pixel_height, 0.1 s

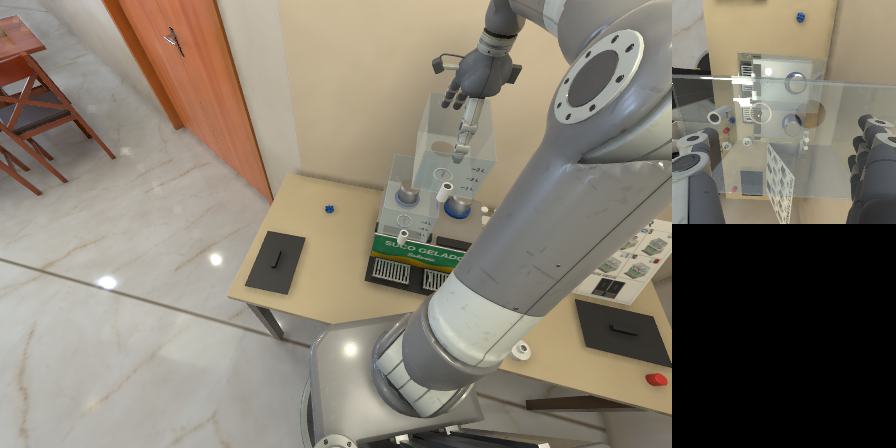R 294 416 567, -1 100 0, 24 0 97, 152, tips 0 -98 170, 30 103 172, 0 103 172, -30 103 172. Base. Camera 921, 0 82 57, 100 0 0

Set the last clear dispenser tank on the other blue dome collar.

R475138488500501499500t500478486i500512492m500512492r500513492 B500500500
